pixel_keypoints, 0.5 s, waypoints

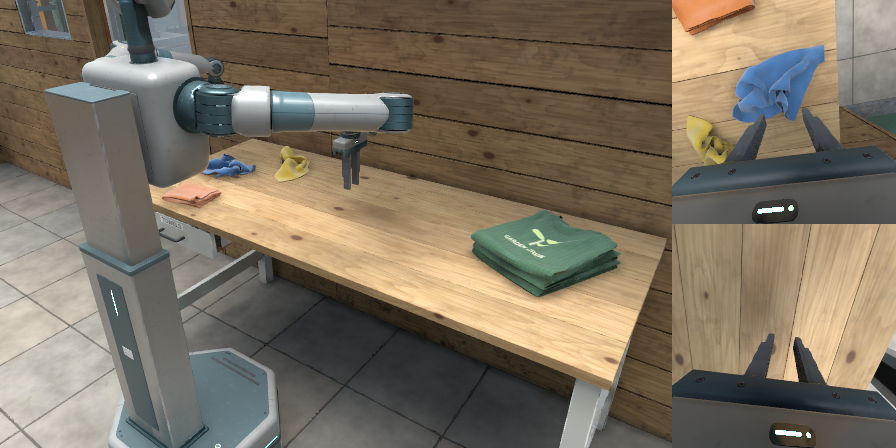R 52 -137 1785, 3 88 47, -59 40 -70, 36. L -480 -392 2223, 3 89 46, -78 -27 57, 68. Base. Camera 1648, -3 -88 -47

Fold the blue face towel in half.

R514387500519434500509442500 L382316503378356505393362502 B500500500
